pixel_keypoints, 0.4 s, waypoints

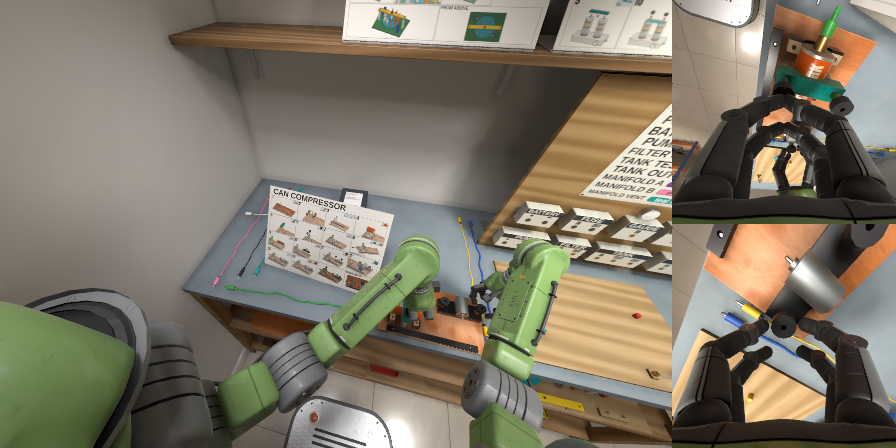R 455 248 707, 0 67 74, -44 -67 60, 32, tips 18 -24 147, 18 24 147, -18 23 147, -18 -23 147. L 222 228 632, 26 64 72, 0 -75 66, 0, tips 18 4 145, 18 -5 146, -18 -5 146, -18 5 146. Base. Camera 764, 0 -67 -74

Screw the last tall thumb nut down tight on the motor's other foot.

R666588509656624515634609500t500500500i500500500m500501500r500498500 L578599516577623512579634512t500483492i500527486m500524486r500476486 B500500500
